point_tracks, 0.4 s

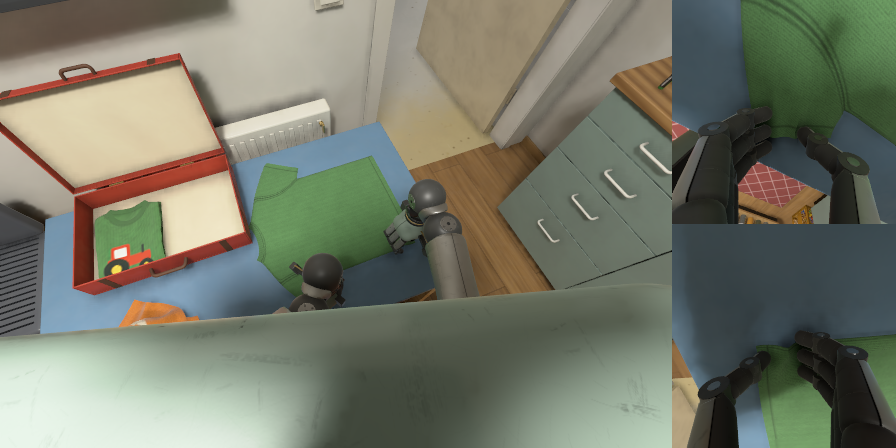R 193 46 847, 0 44 90, -93 32 -16, 30, tips 0 -25 145, 23 21 147, 0 23 146, -23 23 146. L -24 195 775, 0 44 90, 63 -70 34, 29, tips 0 25 145, 23 -22 146, 0 -22 146, -23 -21 147. Base. Head -5 64. Camera 800, 0 -44 -90
0: (413.4, 220.2, 0.739)
1: (411.2, 236.4, 0.851)
2: (395.4, 242.2, 0.843)
3: (0.000, -0.025, 0.145)
4: (0.023, 0.021, 0.147)
5: (0.000, 0.023, 0.146)
6: (-0.023, 0.023, 0.146)
10: (323.9, 287.1, 0.667)
11: (331.7, 291.0, 0.783)
12: (319.4, 306.0, 0.766)
13: (0.000, 0.025, 0.145)
14: (0.023, -0.022, 0.146)
15: (0.000, -0.022, 0.146)
16: (-0.023, -0.021, 0.147)
base: (0.000, 0.000, 0.000)
head: (-0.083, 1.115)

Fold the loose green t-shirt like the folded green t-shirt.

0: (412.1, 220.7, 0.741)
1: (408.4, 237.6, 0.851)
2: (396.2, 242.0, 0.845)
3: (0.000, -0.019, 0.145)
4: (0.023, 0.013, 0.147)
5: (0.000, 0.017, 0.146)
6: (-0.023, 0.016, 0.146)
10: (323.8, 287.6, 0.669)
11: (329.9, 293.5, 0.783)
12: (320.7, 304.7, 0.770)
13: (0.000, 0.018, 0.145)
14: (0.023, -0.016, 0.146)
15: (0.000, -0.016, 0.146)
16: (-0.023, -0.013, 0.147)
